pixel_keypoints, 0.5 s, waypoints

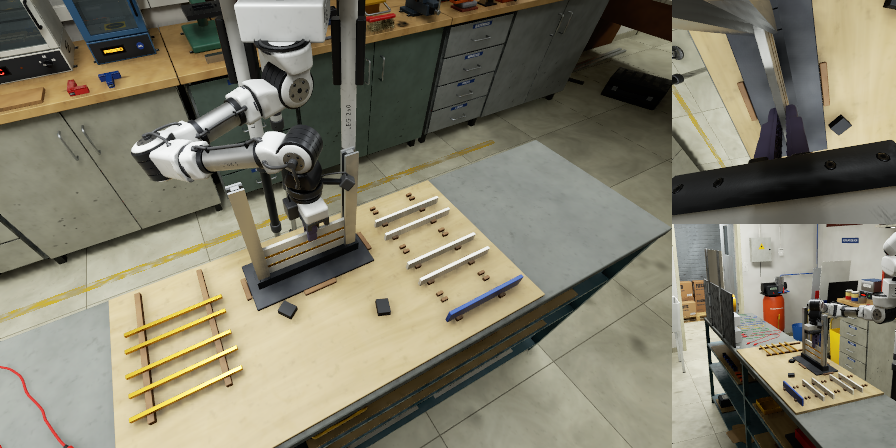R -57 20 736, 2 66 75, 45 67 -60, 7. Base. Camera 695, -2 -66 -75

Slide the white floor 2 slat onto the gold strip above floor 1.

R469454501470504506477522496
